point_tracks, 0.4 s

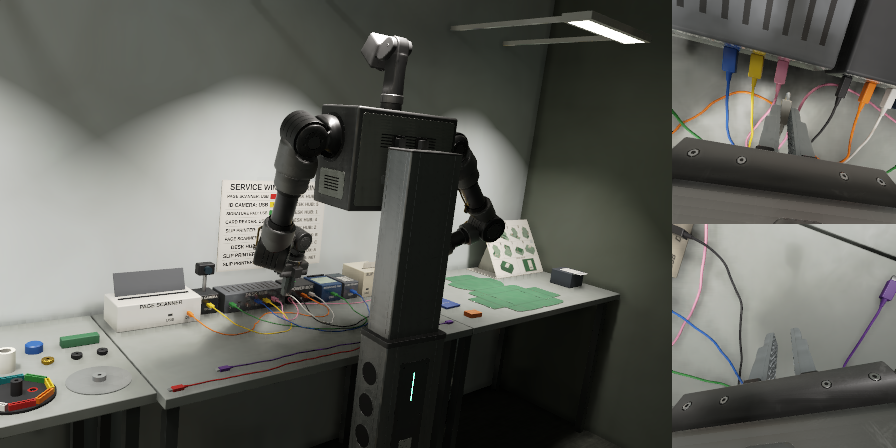R 248 266 2064, 2 83 56, 95 15 -26, 19. L -177 240 1995, -23 91 33, 78 -3 62, 11. Base. Camera 1436, 10 -98 -17
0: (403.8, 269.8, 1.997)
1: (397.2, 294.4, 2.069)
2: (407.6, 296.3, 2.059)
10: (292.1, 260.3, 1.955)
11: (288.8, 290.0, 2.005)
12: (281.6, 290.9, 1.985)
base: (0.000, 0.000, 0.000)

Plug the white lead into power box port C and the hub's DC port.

0: (423.0, 273.7, 1.995)
1: (419.5, 299.2, 2.064)
2: (429.3, 301.8, 2.044)
10: (294.5, 262.3, 1.964)
11: (289.7, 291.4, 2.013)
12: (285.0, 292.1, 2.000)
